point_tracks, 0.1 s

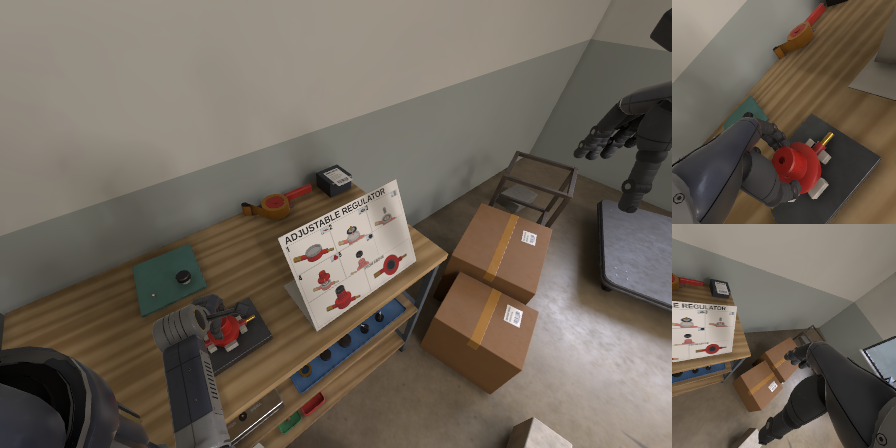R 345 -65 358, 0 72 69, 21 -68 70, 96, tips 15 -12 123, 21 106 124, 4 106 125, -13 107 122, -28 104 102. L -301 259 726, 1 72 69, 34 65 -68, 49, tips 15 -15 124, 24 -78 125, 6 -79 126, -10 -41 65, -21 -39 59. Base. Head 12 44. Camera 780, 0 -72 -70
0: (686.6, 68.8, 0.275)
1: (628.7, 200.5, 0.318)
2: (585.7, 149.7, 0.399)
3: (0.015, -0.012, 0.123)
4: (0.021, 0.106, 0.124)
5: (0.004, 0.106, 0.125)
6: (-0.013, 0.107, 0.122)
7: (-0.028, 0.104, 0.102)
10: (203.4, 298.5, 0.643)
11: (219.7, 335.5, 0.703)
12: (218.1, 311.8, 0.749)
13: (0.015, -0.015, 0.124)
14: (0.024, -0.078, 0.125)
15: (0.006, -0.079, 0.126)
16: (-0.010, -0.041, 0.065)
17: (-0.021, -0.039, 0.059)
base: (0.000, 0.000, 0.000)
head: (0.211, 0.769)

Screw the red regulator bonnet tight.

0: (686.1, 68.6, 0.275)
1: (628.3, 200.4, 0.318)
2: (585.5, 149.5, 0.399)
10: (204.5, 297.7, 0.645)
11: (225.3, 332.3, 0.709)
12: (214.1, 313.2, 0.747)
